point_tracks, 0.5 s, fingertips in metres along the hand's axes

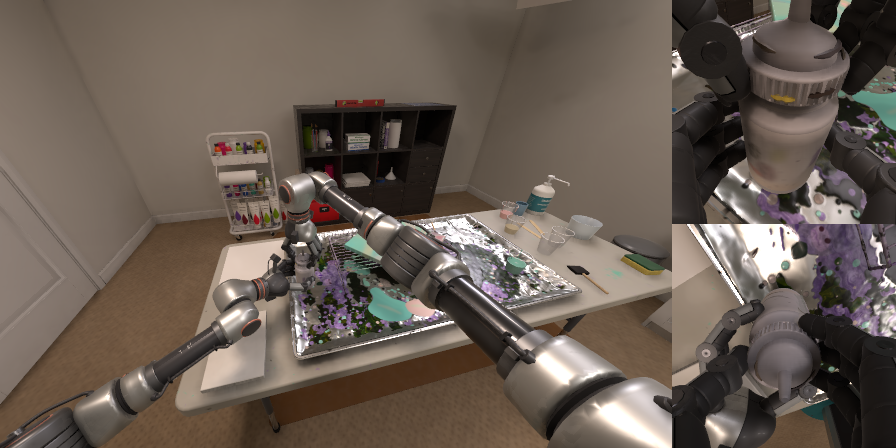R -103 110 711, 0 85 53, 98 9 -15, 46, tips 0 -33 145, 23 19 146, 0 31 146, -23 23 146. L -107 164 739, 66 -10 74, 72 37 -59, 54, tips 0 36 144, 23 -33 146, 0 -35 146, -23 -34 146. Base. Camera 653, 0 -85 -53
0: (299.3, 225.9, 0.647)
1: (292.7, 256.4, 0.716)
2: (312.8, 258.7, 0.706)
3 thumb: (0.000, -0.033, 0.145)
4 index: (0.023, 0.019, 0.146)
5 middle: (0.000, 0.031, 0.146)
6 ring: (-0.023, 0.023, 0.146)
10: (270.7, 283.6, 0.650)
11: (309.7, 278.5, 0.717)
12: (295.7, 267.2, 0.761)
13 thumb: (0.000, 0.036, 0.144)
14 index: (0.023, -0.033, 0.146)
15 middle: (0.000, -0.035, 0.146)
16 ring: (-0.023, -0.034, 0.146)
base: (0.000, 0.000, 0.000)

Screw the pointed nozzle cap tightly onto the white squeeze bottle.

0: (299.5, 226.9, 0.646)
1: (301.2, 253.7, 0.731)
2: (304.6, 263.9, 0.689)
3 thumb: (0.000, -0.008, 0.137)
4 index: (0.023, 0.008, 0.143)
5 middle: (0.000, 0.018, 0.143)
6 ring: (-0.023, 0.009, 0.143)
10: (270.7, 283.3, 0.649)
11: (308.4, 276.8, 0.720)
12: (297.2, 267.9, 0.755)
13 thumb: (0.000, 0.011, 0.137)
14 index: (0.023, -0.020, 0.143)
15 middle: (0.000, -0.020, 0.144)
16 ring: (-0.023, -0.020, 0.144)
